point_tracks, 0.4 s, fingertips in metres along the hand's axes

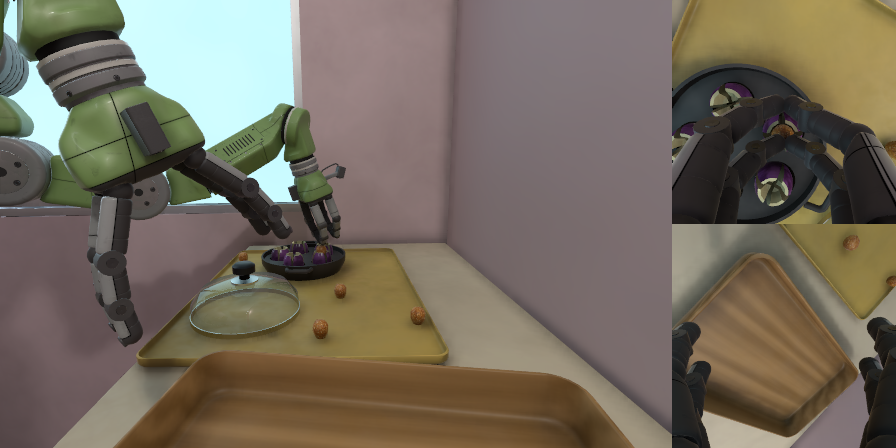R -115 37 310, 33 86 38, 67 -50 55, 126, tips 18 -74 147, 18 74 147, -18 74 147, -18 -74 147. L -19 24 803, 30 90 32, 44 17 -88, 0, tips 18 6 147, 18 -7 148, -18 -5 147, -18 9 147. Base. Camera 272, -2 -98 -20
0: (129.2, 134.7, 0.265)
1: (121.1, 318.8, 0.270)
2: (268.7, 223.9, 0.350)
3 thumb: (0.018, -0.074, 0.147)
4 index: (0.018, 0.074, 0.147)
5 middle: (-0.018, 0.074, 0.147)
6 ring: (-0.018, -0.074, 0.147)
10: (309.7, 184.5, 0.765)
11: (328.3, 234.5, 0.794)
12: (324.7, 232.8, 0.812)
13 thumb: (0.018, 0.006, 0.147)
14 index: (0.018, -0.007, 0.148)
15 middle: (-0.018, -0.005, 0.147)
16 ring: (-0.018, 0.009, 0.147)
base: (0.000, 0.000, 0.000)

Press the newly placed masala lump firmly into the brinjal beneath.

0: (128.0, 134.4, 0.264)
1: (119.9, 318.9, 0.269)
2: (268.1, 223.8, 0.349)
10: (309.7, 192.2, 0.769)
11: (328.2, 241.7, 0.798)
12: (324.6, 239.8, 0.816)
13 thumb: (0.018, 0.001, 0.145)
14 index: (0.018, 0.001, 0.145)
15 middle: (-0.018, 0.001, 0.144)
16 ring: (-0.018, 0.004, 0.145)
